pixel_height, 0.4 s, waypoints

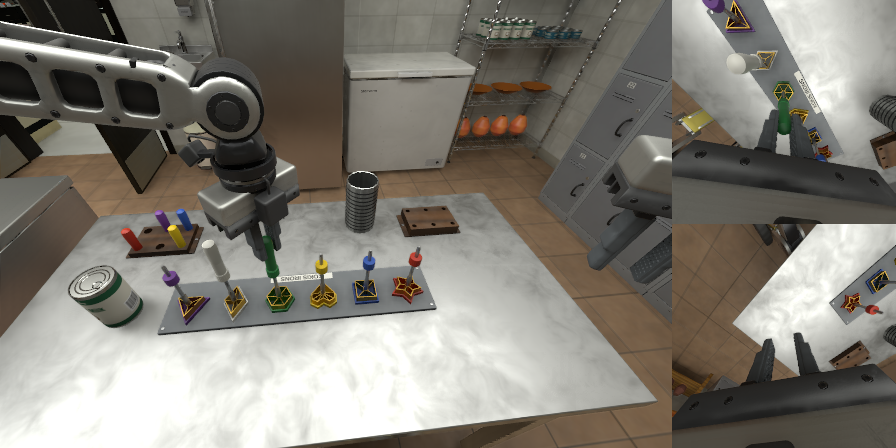R 300 221 179, 0 100 1, -90 0 44, 28. L -102 296 270, 0 100 1, 63 0 77, 16. Base. Head 3 43. Camera 453, 0 68 73, 100 0 0

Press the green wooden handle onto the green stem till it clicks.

R620261231500500500500 L268257130499500500484 B500500500
